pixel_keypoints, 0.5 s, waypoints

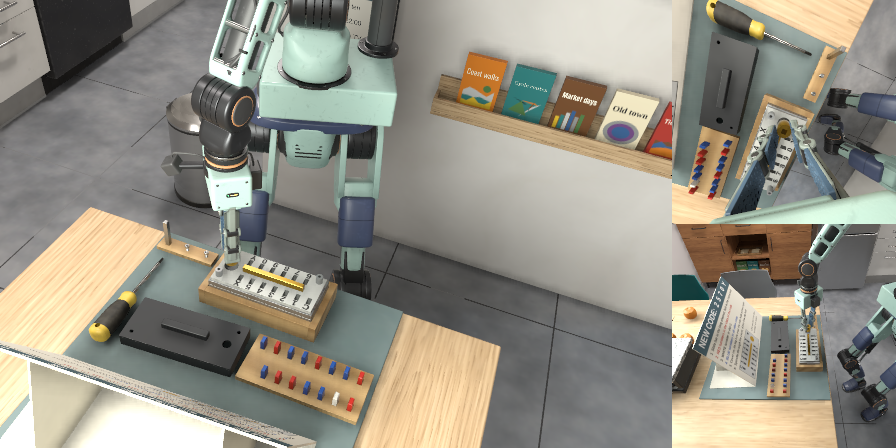R -178 36 1042, -8 72 68, -29 -67 68, 23. Base. Camera 864, 9 -73 -68

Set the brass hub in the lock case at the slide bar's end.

R393456507396547509392525504 B500500500
